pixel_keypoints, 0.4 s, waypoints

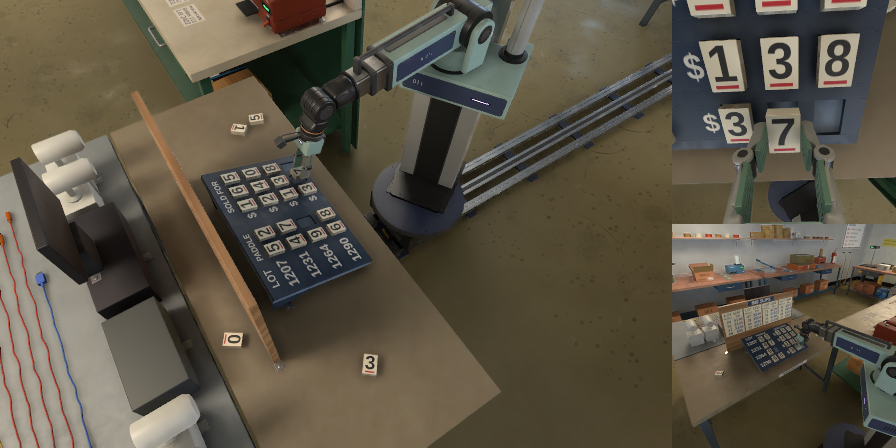R -105 -163 1311, -26 64 72, -53 -72 45, 33. Base. Camera 1100, 0 -53 -85

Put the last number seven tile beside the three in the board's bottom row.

R472377509464427514461419503 B500500500
